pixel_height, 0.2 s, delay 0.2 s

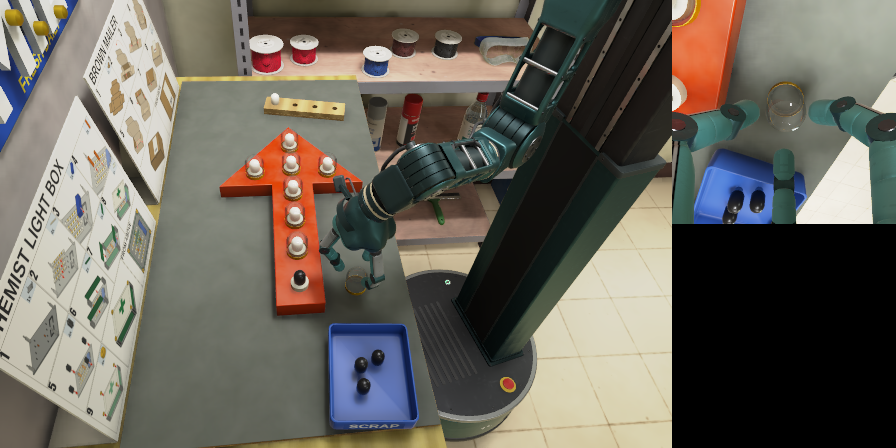R 79 679 492, 0 100 0, 100 0 -7, 45, tips 0 -31 152, 27 15 152, -27 16 153. Base. Camera 751, 4 76 65, 100 -6 0

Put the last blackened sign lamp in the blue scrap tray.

R325256113500499500486t500507500i493497500m507496500 B500500500
